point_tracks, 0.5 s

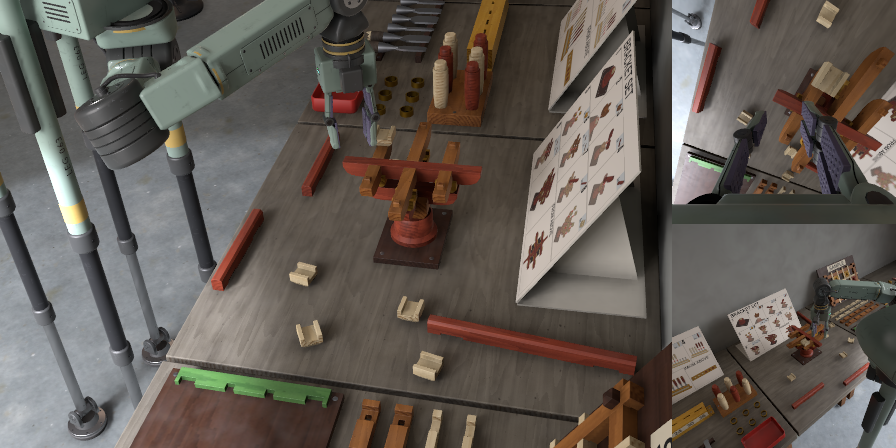R 26 -145 1372, 9 78 62, 97 -21 11, 44. Base. Camera 939, -8 -79 -61
0: (344.7, 65.0, 1.297)
1: (331.5, 136.0, 1.369)
2: (370.6, 128.2, 1.376)
base: (0.000, 0.000, 0.000)

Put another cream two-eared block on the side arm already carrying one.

0: (320.1, 102.2, 1.287)
1: (310.3, 175.9, 1.348)
2: (344.1, 160.6, 1.374)
